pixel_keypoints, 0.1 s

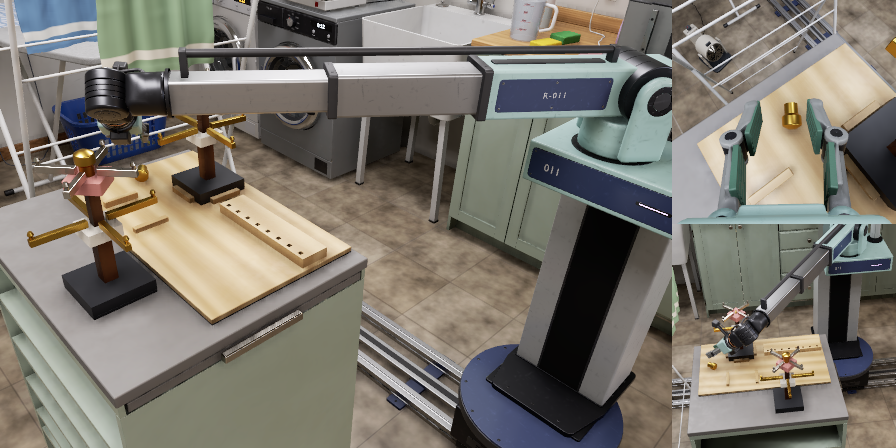R -421 -181 1209, -17 15 97, 98 -4 18, 42. Base. Camera 635, 4 -85 -53

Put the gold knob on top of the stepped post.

R294380540288397537318395537
